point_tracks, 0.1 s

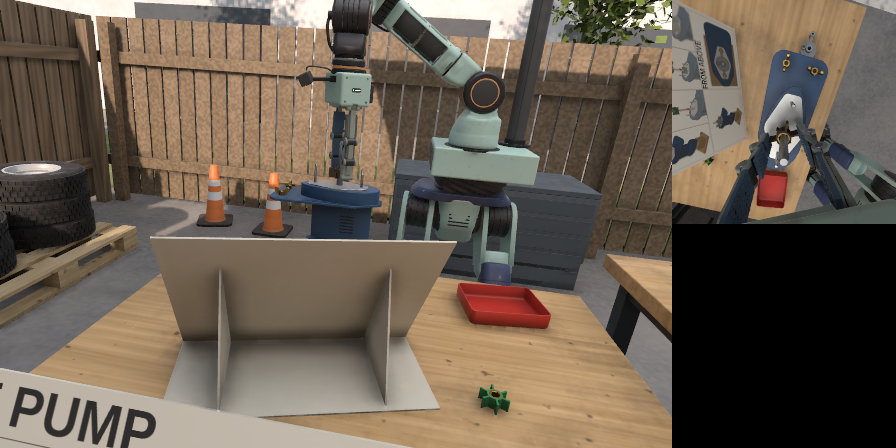R 11 -119 878, -6 94 33, -35 -33 88, 46. Base. Camera 479, 7 -94 -33
0: (344.8, 105.1, 0.838)
1: (346.5, 168.8, 0.849)
2: (335.0, 162.1, 0.907)
base: (0.000, 0.000, 0.000)

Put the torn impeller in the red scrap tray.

0: (346.1, 84.3, 0.825)
1: (346.7, 148.8, 0.840)
2: (336.9, 144.1, 0.889)
